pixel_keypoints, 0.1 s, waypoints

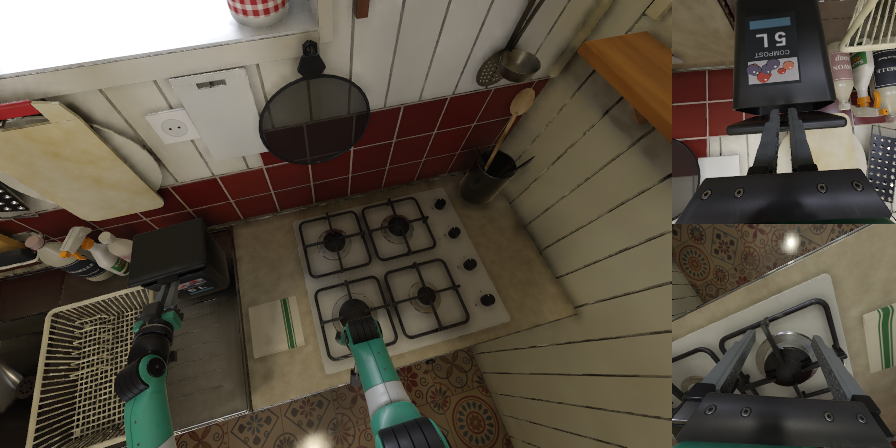R 54 330 788, 0 45 89, -97 -21 11, 80. L -409 149 710, -26 -51 82, -95 27 -14, 12. Base. Camera 924, 0 -45 -89

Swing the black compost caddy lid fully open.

R522671500 L310631440318571441329566440 B500500500
